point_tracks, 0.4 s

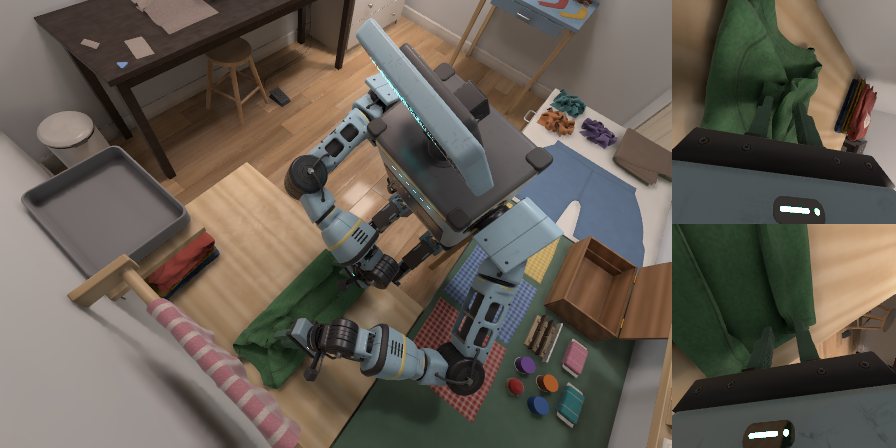R 12 138 968, -51 7 86, -56 -78 -27, 29. L -145 318 840, -77 24 59, -55 -72 -42, 31. Base. Camera 1709, 14 -46 -87
0: (360.9, 268.4, 0.865)
1: (343.3, 272.0, 0.975)
2: (334.5, 260.5, 0.961)
10: (314.0, 337.4, 0.769)
11: (276.5, 333.1, 0.829)
12: (288.1, 343.6, 0.851)
base: (0.000, 0.000, 0.000)

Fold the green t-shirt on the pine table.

0: (360.5, 260.1, 0.833)
1: (348.2, 271.6, 0.942)
2: (337.3, 260.1, 0.938)
10: (322.7, 337.3, 0.751)
11: (283.8, 332.4, 0.811)
12: (295.2, 343.5, 0.832)
